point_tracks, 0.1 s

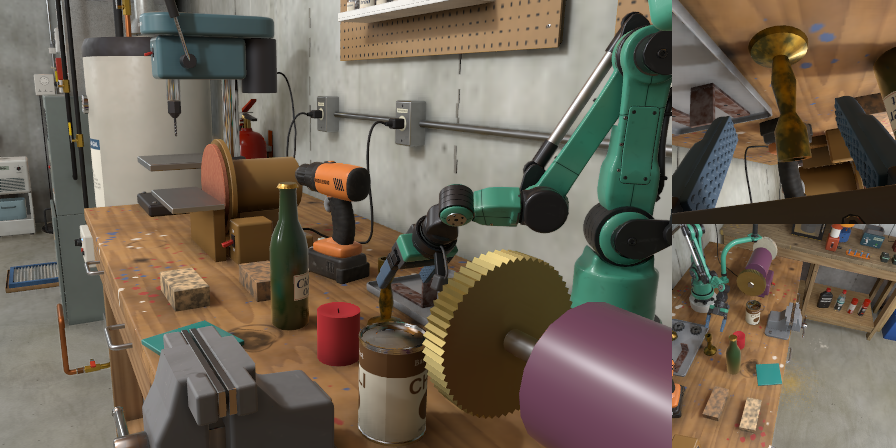R 100 76 876, -25 55 79, -93 8 -36, 60. Camera 376, 0 -97 -23
0: (436.5, 230.7, 0.780)
1: (428.5, 272.6, 0.890)
2: (379.4, 278.9, 0.861)

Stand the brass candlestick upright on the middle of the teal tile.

0: (422.8, 233.9, 0.815)
1: (415.6, 269.4, 0.928)
2: (368.1, 275.6, 0.900)
